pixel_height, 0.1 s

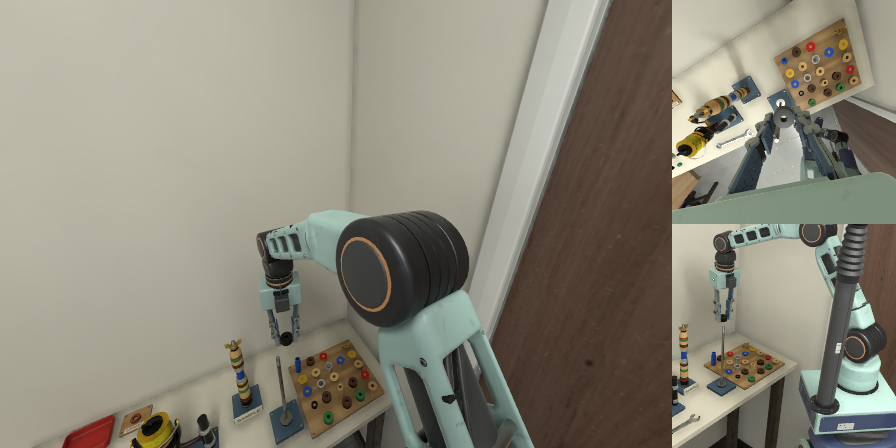R -136 510 452, 0 100 1, 96 0 28, 32. Base. Camera 800, 0 38 93, 100 0 0

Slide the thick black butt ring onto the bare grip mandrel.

R276339301499495500491 B500500500
